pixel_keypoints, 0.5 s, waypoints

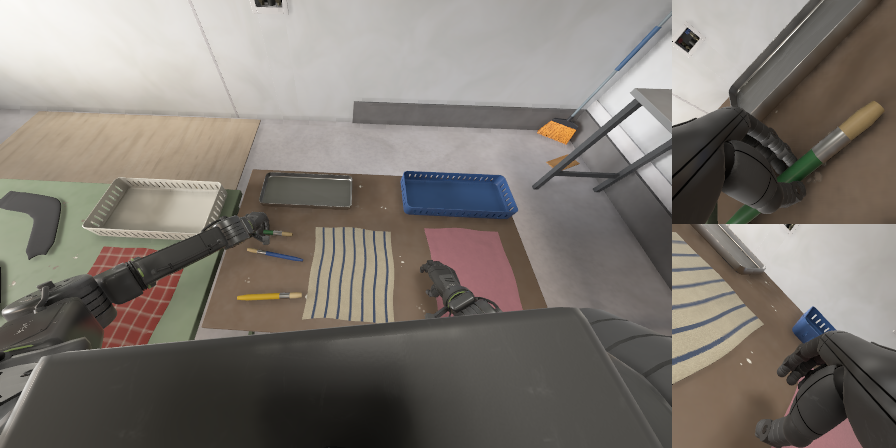R 252 158 624, -2 34 94, -7 -94 34, 45, tips 12 10 104, 18 68 106, 3 68 105, -10 69 102, -23 70 91. L -244 23 769, 0 48 88, -11 87 -48, 15, tips 13 -23 104, 18 -50 106, 3 -52 105, -11 -50 103, -23 -51 92. Base. Head -5 60. Camera 692, 0 -50 -87

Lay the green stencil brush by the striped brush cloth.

R609575499591599501586568497t501501500i500501500m500500500r500499500 L417476480426510485429501479t500499500i500503500m500506500r500501499l500506500 B500500500
